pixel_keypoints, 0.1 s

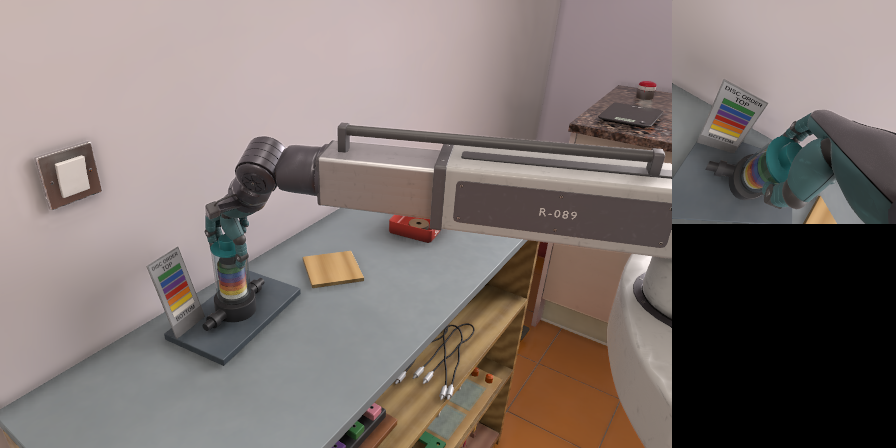R -195 52 1004, 1 88 48, -67 -35 65, 57, tips 16 11 122, 24 83 123, 6 83 123, -8 29 69, -16 30 60. Base. Camera 1535, -1 -87 -48

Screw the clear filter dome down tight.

R385452498394554498391528500t501515498i499487499m500489498r500499497l501500499 B500500500
